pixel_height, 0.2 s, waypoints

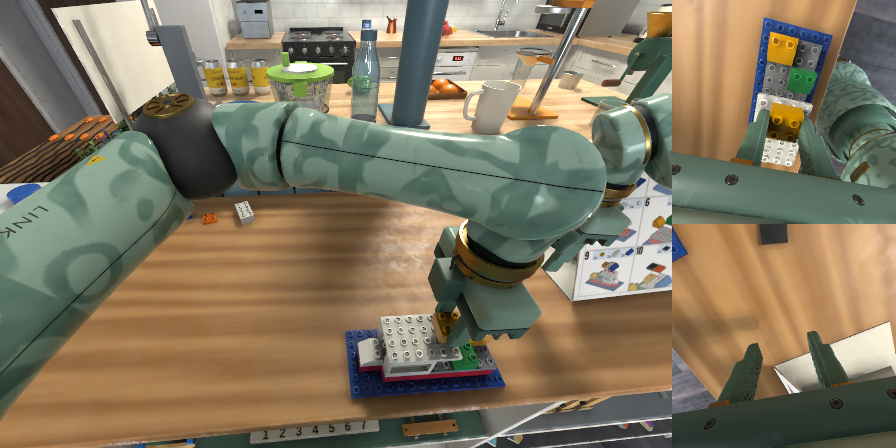R 360 344 309, -1 100 0, 10 0 100, 48. L 147 322 167, 0 100 0, 6 0 -100, 30. Base. Head 10 42. Camera 434, 0 67 74, 100 0 0

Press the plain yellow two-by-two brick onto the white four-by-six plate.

R543251091 L447324105500500500490 B500500500
